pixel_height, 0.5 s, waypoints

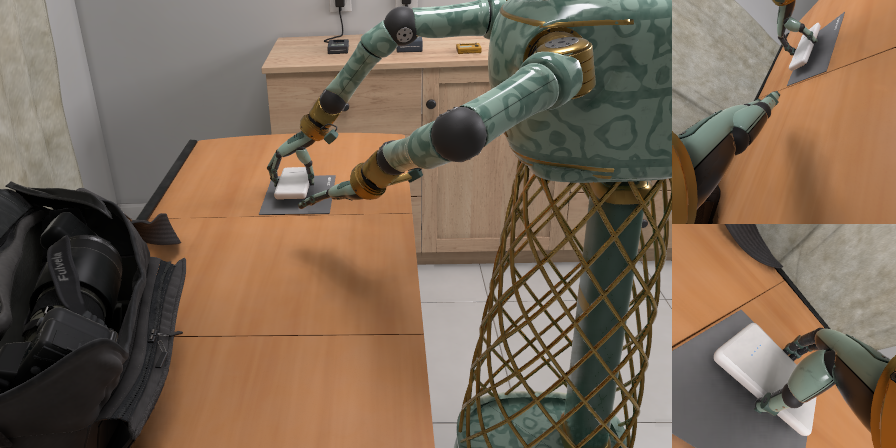R -125 621 1434, 0 100 0, -100 0 8, 62, tips 13 0 105, 17 75 106, 3 75 105. L -21 595 1146, -15 99 1, 77 13 -62, 25, tips 47 -87 63, 22 -121 81, 4 -129 86. Camera 656, -2 45 89, 100 5 0

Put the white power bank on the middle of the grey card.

R295187017500499500485t501529498i500480499m500489499 L340228061500500500499t500500500m500500500
